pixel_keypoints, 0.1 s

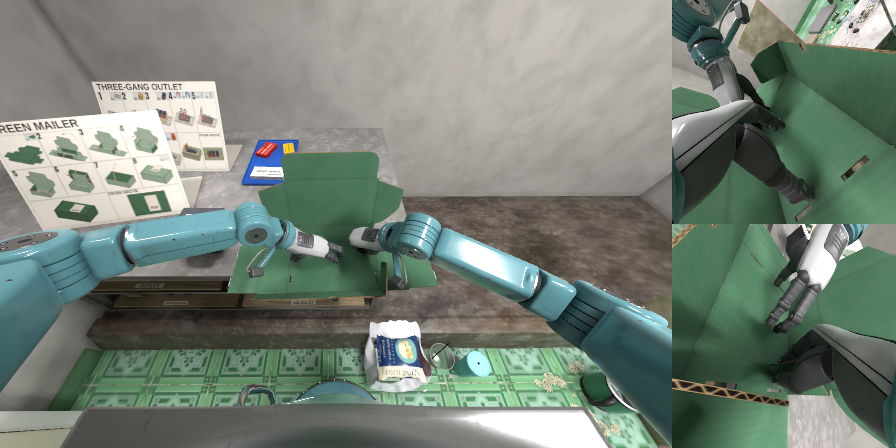R 80 73 620, 14 38 91, -89 -36 29, 0, tips 14 40 124, 20 51 125, 4 52 125. L -53 94 607, 2 42 91, -100 2 1, 96, tips 16 10 122, 21 -100 126, 4 -107 126. Base. Head 0 50. Camera 1392, 0 -64 -77

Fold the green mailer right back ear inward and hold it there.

R526519519531544514524539514t505531485i499481490m501490495 L474528500460552497497551500t499486504i501507501m500506500 B500500500
